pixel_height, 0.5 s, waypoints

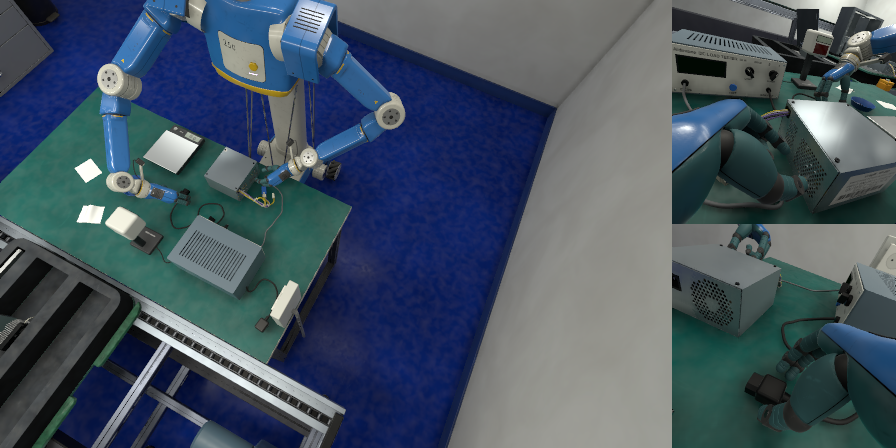R -541 1273 646, 18 91 38, 90 0 -44, 44, tips 15 17 124, 21 76 125, 4 76 125. L -233 1233 722, -73 57 38, 45 0 89, 19, tips 15 -23 125, 15 -71 126, 6 -43 75. Base. Camera 1297, 4 92 39, 100 -5 0

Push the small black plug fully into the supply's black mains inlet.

R180194023499499500482t500509500i500490500m500490500 L260174064500500500501t500500500i500500500m500500500 B500500500
